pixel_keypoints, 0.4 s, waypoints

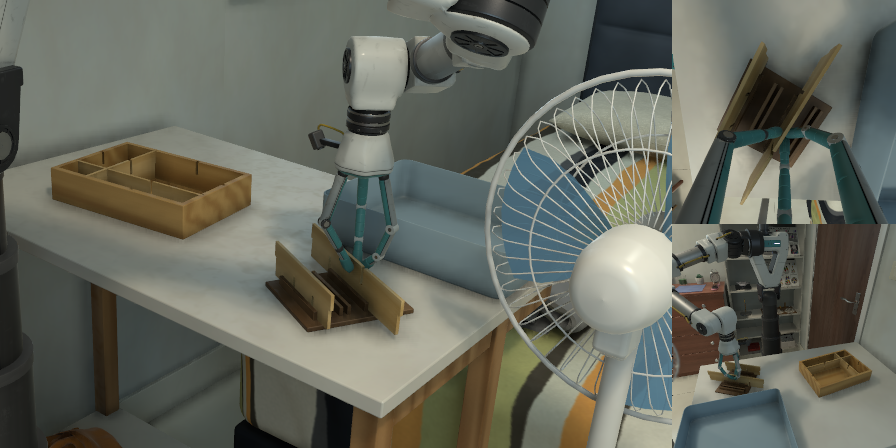R 29 57 1308, -7 92 39, 89 -11 44, 3, tips 0 -9 199, 5 5 199, -6 5 198. Camera 606, 7 -92 -38

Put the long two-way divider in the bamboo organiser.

R525433497507552494529547499t500520491i480485489m520487490
